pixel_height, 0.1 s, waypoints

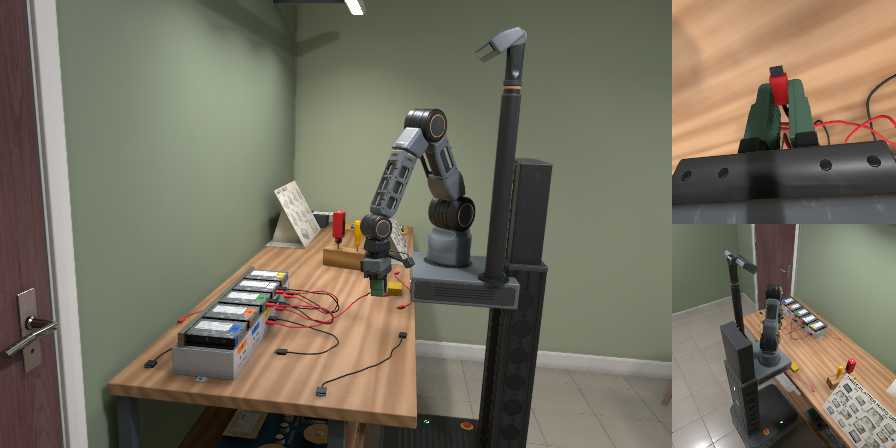R 140 485 1413, 9 100 -4, -41 0 -91, 12. Base. Camera 598, 1 20 98, 100 -3 0

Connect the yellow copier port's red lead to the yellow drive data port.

R373284124500538499488
